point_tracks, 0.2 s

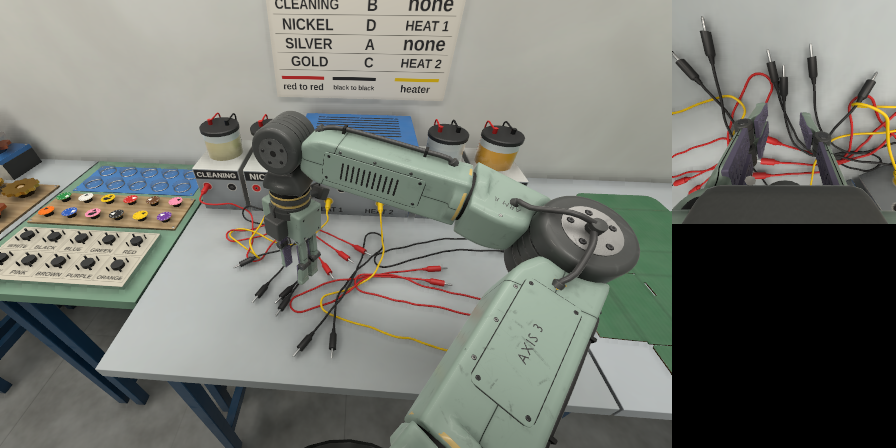R -74 75 586, -2 76 65, -79 -41 46, 41. Base. Camera 1301, 0 -75 -66
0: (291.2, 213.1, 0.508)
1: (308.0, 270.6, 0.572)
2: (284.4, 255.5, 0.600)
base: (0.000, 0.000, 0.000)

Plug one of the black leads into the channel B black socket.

0: (289.0, 226.8, 0.517)
1: (299.7, 279.8, 0.584)
2: (285.9, 270.8, 0.601)
